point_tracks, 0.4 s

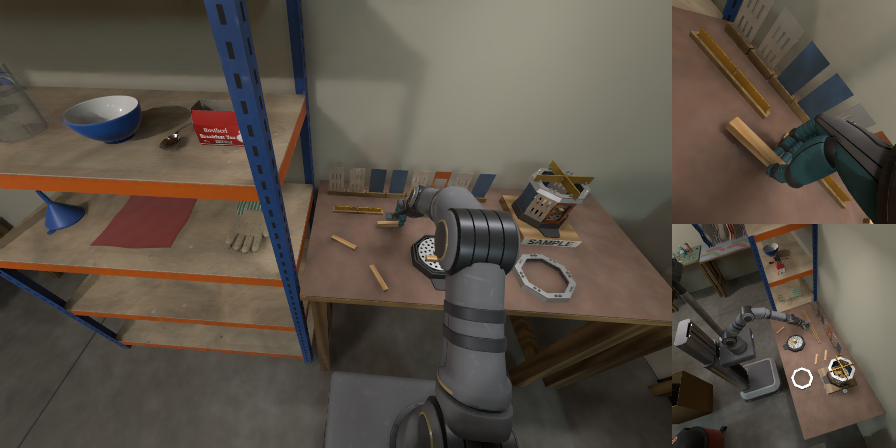R 207 -8 875, 0 68 73, 2 -73 68, 9, tips 13 28 104, 18 49 105, 4 50 105. Base. Camera 667, 0 -68 -73
0: (406.0, 192.2, 0.787)
1: (399.6, 224.0, 0.865)
2: (398.3, 217.3, 0.885)
3: (0.013, 0.028, 0.104)
4: (0.018, 0.049, 0.105)
5: (0.004, 0.050, 0.105)
base: (0.000, 0.000, 0.000)

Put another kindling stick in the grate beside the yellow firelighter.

0: (434.4, 190.7, 0.722)
1: (424.2, 223.8, 0.803)
2: (423.1, 219.0, 0.817)
3: (0.013, 0.035, 0.103)
4: (0.017, 0.045, 0.104)
5: (0.004, 0.048, 0.104)
